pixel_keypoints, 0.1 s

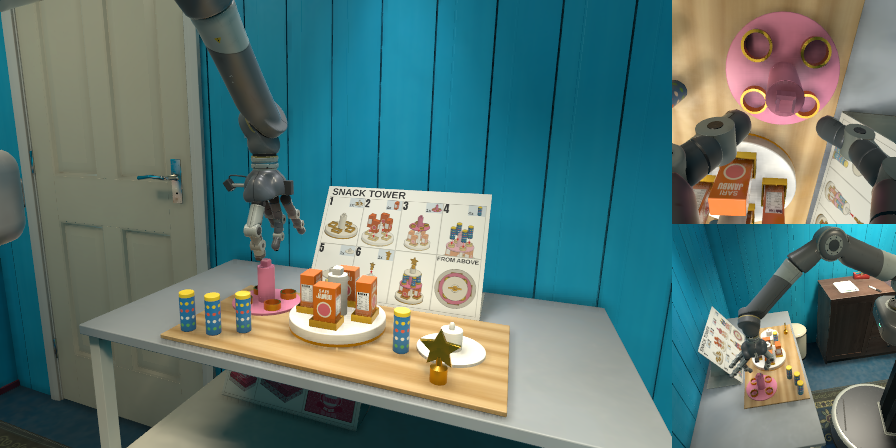R -156 49 994, 0 98 22, 32 -21 92, 54, tips 0 -39 176, 30 123 159, 0 37 178, -30 124 157. Camera 393, 1 -98 -19

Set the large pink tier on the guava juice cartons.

R428455504421540501437526508t500499500i500503498m500500500r500501500
